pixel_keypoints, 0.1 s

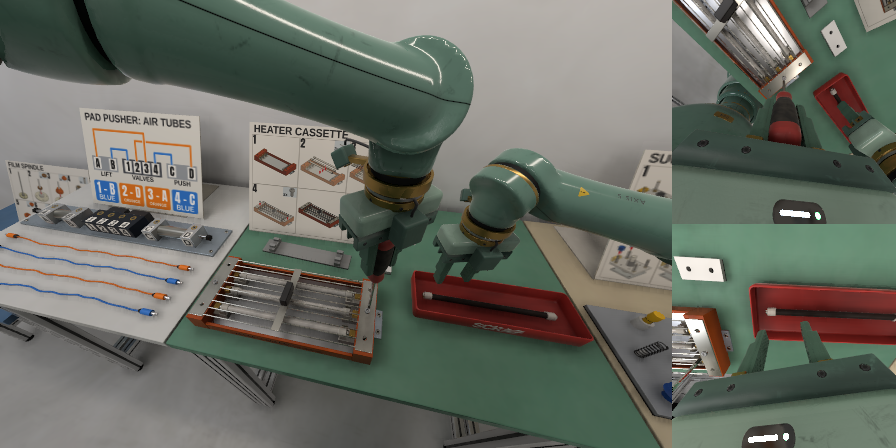R 229 101 439, -1 73 68, 100 -5 6, 46. L 63 55 329, 0 73 68, 90 -29 32, 29. Base. Head -8 43. Camera 472, 0 -73 -68

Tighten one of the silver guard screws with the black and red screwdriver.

R642510500 L556454500547550486535558514 B500500500 E501500
